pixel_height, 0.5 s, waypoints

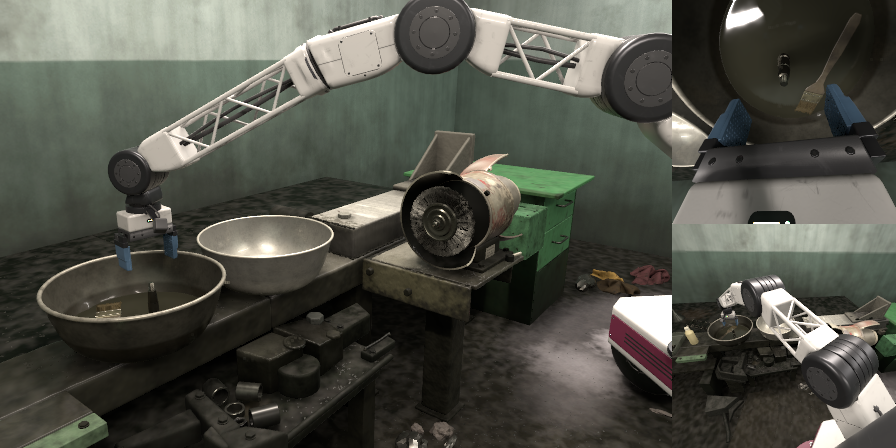R -396 403 1093, 0 100 0, -69 0 -72, 92. Camera 595, 0 29 96, 100 0 0

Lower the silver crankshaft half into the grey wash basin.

R145236236500500500502
